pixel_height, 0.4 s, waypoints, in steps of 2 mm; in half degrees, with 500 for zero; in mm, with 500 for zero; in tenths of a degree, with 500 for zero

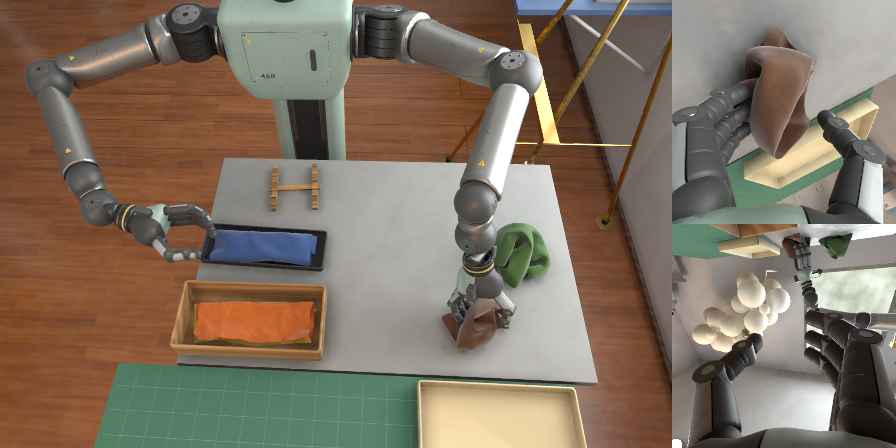R -310 870 528, 95 9 -30, 30 0 95, 45, tips 0 -32 145, 23 30 147, 0 30 147, -23 30 147. L 285 1029 418, 21 92 -33, 82 -35 -46, 74, tips 0 47 145, 23 -44 147, 0 -45 147, -23 -44 147. Base. Camera 1870, -3 84 54, 100 4 0

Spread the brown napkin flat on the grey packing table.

R200239500500500500501t500500500i500500500m500500500 L481314420500500500489t500497500i500508500m500508500r500508500 B500500500
